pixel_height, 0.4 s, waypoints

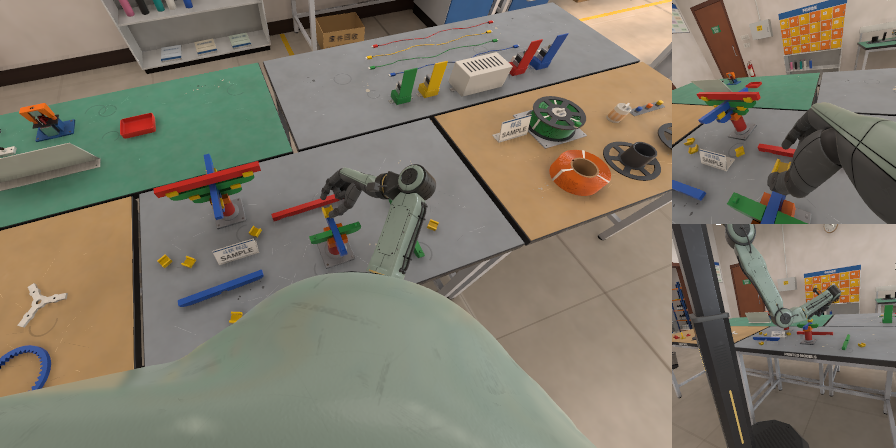R -20 693 469, -64 72 -27, -38 1 93, 28, tips 20 23 149, 20 89 150, 8 52 89, -14 48 79. Base. Head 10 60. Camera 870, 0 86 50, 100 0 0

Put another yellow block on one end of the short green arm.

R303205157506471495499t500500500i500500500m500500500r500500499 B500500500
